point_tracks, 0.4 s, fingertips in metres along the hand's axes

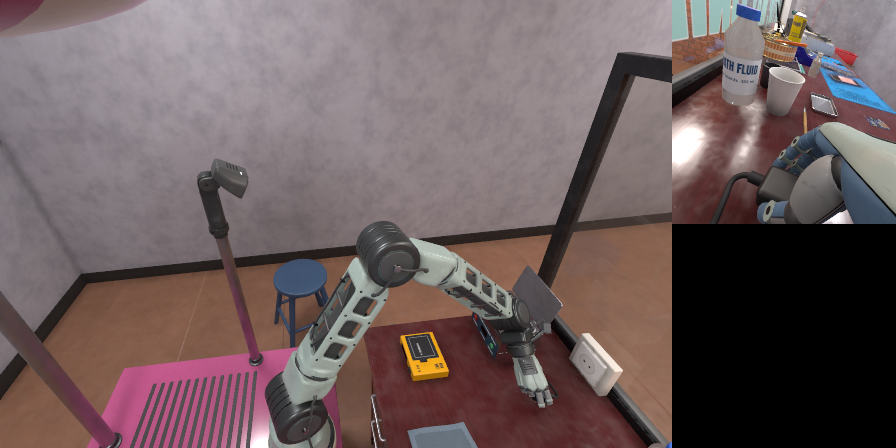R 529 435 867, 44 79 43, -13 53 -84, 29, tips 12 17 105, 19 59 105, 2 58 105, -8 34 48, -18 34 44. Camera 911, -5 -84 -54
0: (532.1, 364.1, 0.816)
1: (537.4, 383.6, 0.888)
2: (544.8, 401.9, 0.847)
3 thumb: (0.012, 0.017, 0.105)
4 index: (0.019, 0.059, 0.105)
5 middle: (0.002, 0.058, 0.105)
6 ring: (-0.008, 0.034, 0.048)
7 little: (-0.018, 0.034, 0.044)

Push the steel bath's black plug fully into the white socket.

0: (533.1, 367.4, 0.796)
1: (540.6, 383.2, 0.870)
2: (549.6, 395.8, 0.841)
3 thumb: (0.018, 0.058, 0.085)
4 index: (0.017, 0.037, 0.097)
5 middle: (0.004, 0.038, 0.096)
6 ring: (-0.009, 0.035, 0.047)
7 little: (-0.018, 0.034, 0.043)
